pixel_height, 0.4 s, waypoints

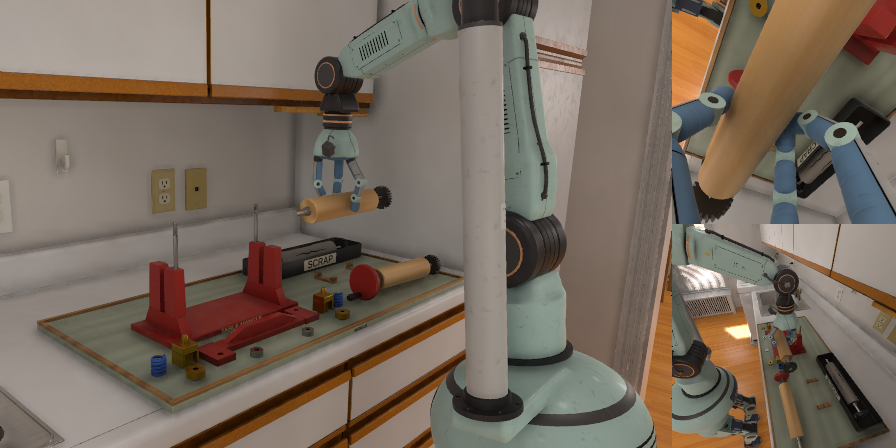R 4 201 1175, 0 100 0, -76 0 65, 27, tips 0 -52 146, 4 4 145, -5 4 145. Base. Camera 426, 1 21 98, 100 -4 0

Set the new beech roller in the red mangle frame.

R302193248499500500515t500544486i462477456m537477456
